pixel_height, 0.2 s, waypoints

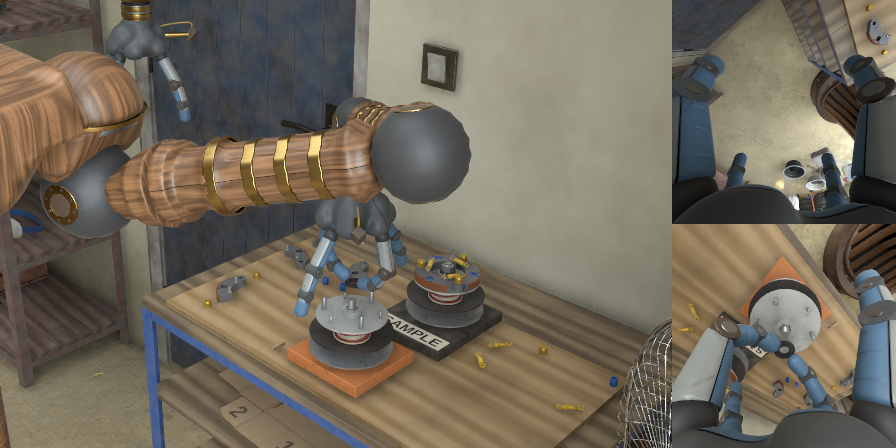R 48 737 1318, 1 100 1, -71 0 70, 22, tips 0 -21 163, 121 0 175, 0 21 163, -122 0 174. L -386 587 1786, 0 100 0, 87 0 -50, 195, tips 0 110 179, 110 0 179, 0 -110 179, -110 0 179. Camera 900, 1 43 90, 100 -2 0

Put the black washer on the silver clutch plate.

R352292149499500500485t500504498i500500500m499495497r500500500 L142104313
